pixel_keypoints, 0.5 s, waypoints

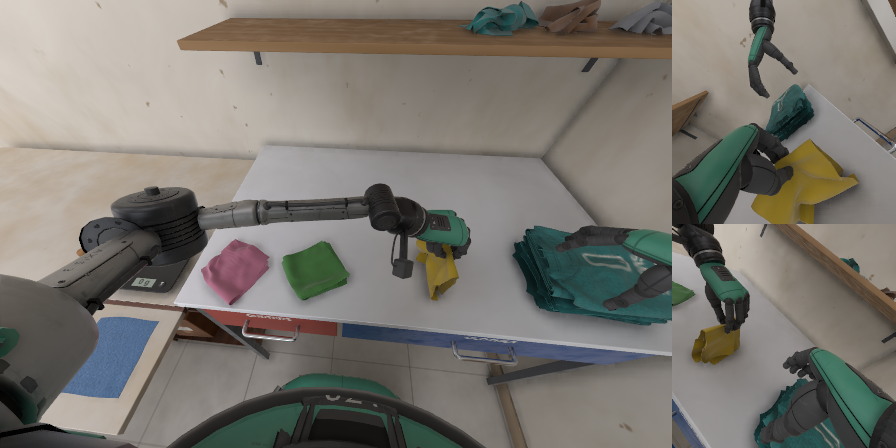R 432 84 383, -8 51 85, -23 -84 48, 88, tips 15 -5 125, 21 99 125, 4 98 125, -13 99 122, -28 99 105. L 240 65 490, 34 50 80, -94 16 30, 0, tips 16 -43 123, 22 -59 126, 5 -56 125, -12 -51 122, -27 -52 109. Base. Head 6 46. Camera 1353, -1 -65 -76

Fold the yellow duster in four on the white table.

R848525500775618503728532497t500500500i500500500m500500500r500500500l500500500 L579528564582560548592558545t503474487i498518493m500508496r500501500l500500500 B500500500
